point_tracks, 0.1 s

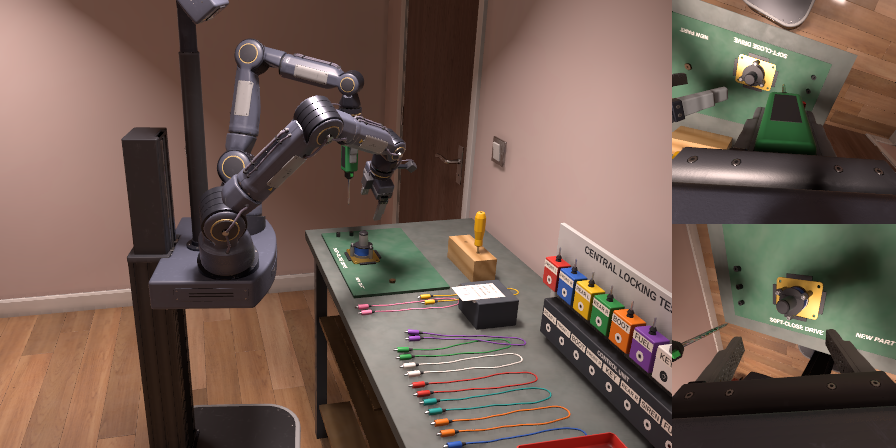R 103 -60 1876, -18 67 72, 31 73 -61, 95. L 41 -205 1963, -1 93 36, -41 -33 85, 42. Base. Camera 830, 1 -93 -36
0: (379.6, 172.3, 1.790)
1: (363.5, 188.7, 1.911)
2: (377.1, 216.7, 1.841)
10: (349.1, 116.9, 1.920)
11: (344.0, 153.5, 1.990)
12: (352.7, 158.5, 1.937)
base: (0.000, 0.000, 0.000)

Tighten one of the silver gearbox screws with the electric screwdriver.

0: (384.4, 180.6, 1.773)
1: (373.4, 207.3, 1.874)
2: (382.2, 223.1, 1.819)
10: (350.6, 120.8, 1.897)
11: (346.1, 158.0, 1.962)
12: (353.4, 162.3, 1.918)
